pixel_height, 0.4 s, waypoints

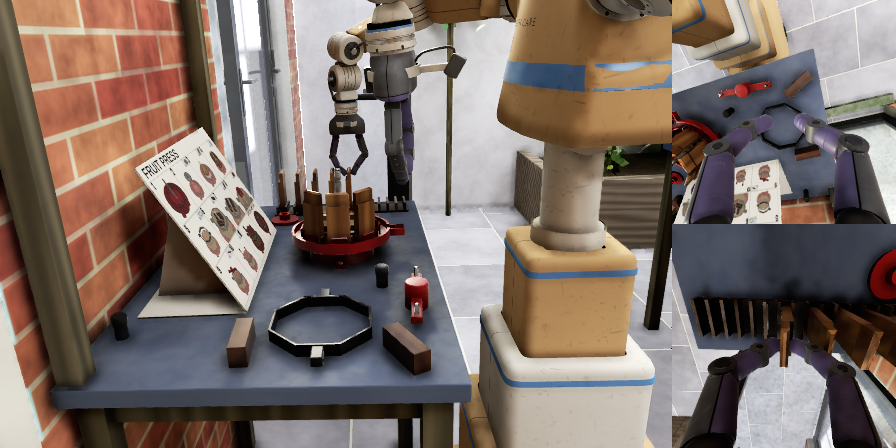R 17 328 1403, 0 100 0, -100 0 5, 7, tips 0 -12 146, 0 12 147. L 81 165 700, 9 99 5, -29 8 -95, 22, tips 0 19 146, 0 -19 146. Base. Camera 441, -2 32 95, 100 5 0

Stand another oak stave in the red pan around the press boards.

R348166119500500500493t500514494i500478490 L403167276500500500501i500499500 B500500500
